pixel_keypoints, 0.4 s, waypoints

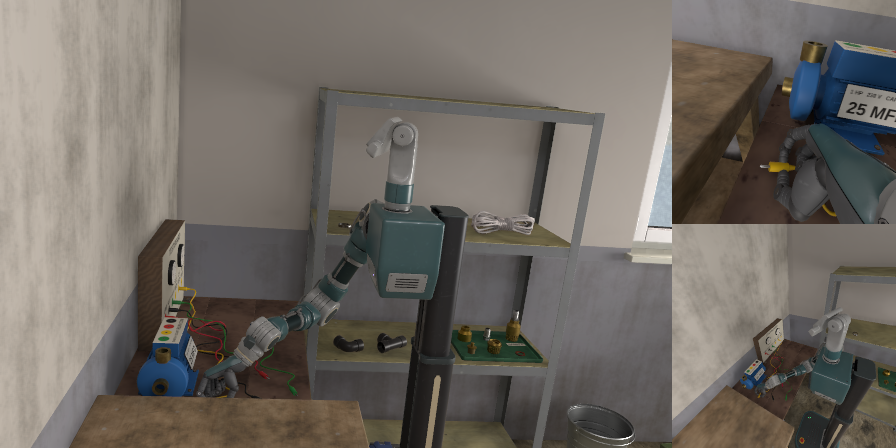R -311 471 1517, -7 97 -24, -100 -7 4, 0, tips 16 34 106, 24 55 107, 7 45 63, -10 42 56, -22 41 51. Base. Camera 851, 8 -97 -24

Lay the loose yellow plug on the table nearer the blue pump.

R384702501382773501377773500t503506497i496495497m500501499r500501499l501499501 B500500500
